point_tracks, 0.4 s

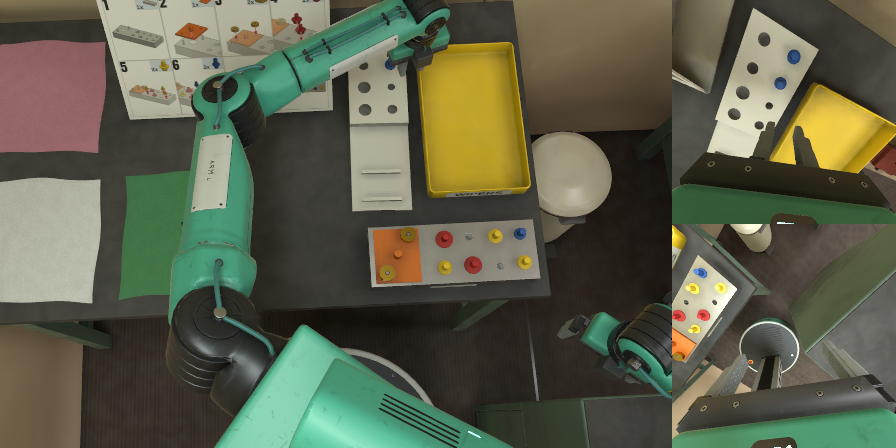R 411 203 1113, 0 26 97, 82 55 -15, 110. L 147 -308 1393, 0 26 96, 95 -32 8, 28. Base. Camera 2221, 0 -26 -97
0: (628.2, 345.3, 0.997)
1: (561.4, 328.8, 1.123)
2: (634.2, 376.7, 1.104)
10: (416.5, 33.6, 1.277)
11: (421.4, 61.8, 1.395)
12: (398.6, 69.1, 1.391)
base: (0.000, 0.000, 0.000)

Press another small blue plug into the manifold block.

0: (628.2, 345.4, 0.997)
1: (561.4, 328.8, 1.123)
2: (634.3, 376.7, 1.104)
10: (395.9, 23.0, 1.327)
11: (402.2, 50.9, 1.445)
12: (380.2, 57.9, 1.441)
